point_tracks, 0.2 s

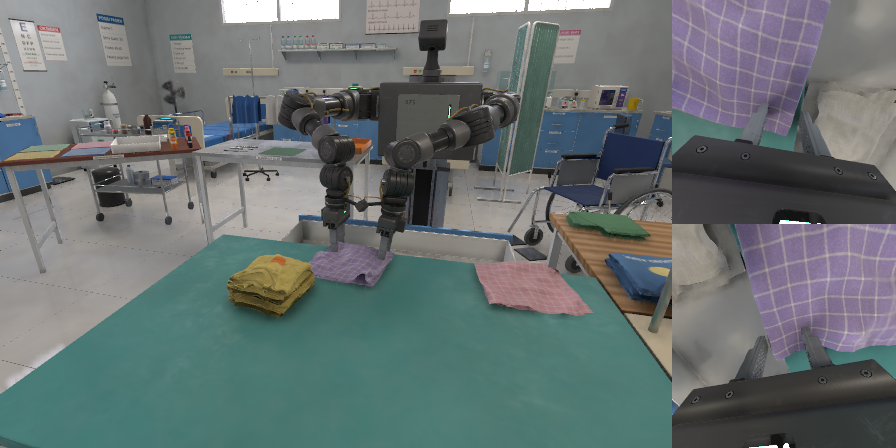R 5 62 1141, 2 95 32, -35 31 -88, 48. L 141 81 1095, -13 92 37, 36 -30 88, 43. Base. Camera 1277, 0 -93 -37
0: (335.9, 205.5, 1.102)
1: (340.5, 239.5, 1.171)
2: (332.7, 247.5, 1.111)
10: (390.8, 212.5, 1.051)
11: (385.9, 246.8, 1.123)
12: (380.5, 254.8, 1.067)
base: (0.000, 0.000, 0.000)

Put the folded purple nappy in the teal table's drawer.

0: (335.8, 206.2, 1.102)
1: (340.4, 240.1, 1.171)
2: (332.6, 248.1, 1.111)
10: (390.3, 213.9, 1.052)
11: (385.5, 248.0, 1.125)
12: (380.1, 256.1, 1.069)
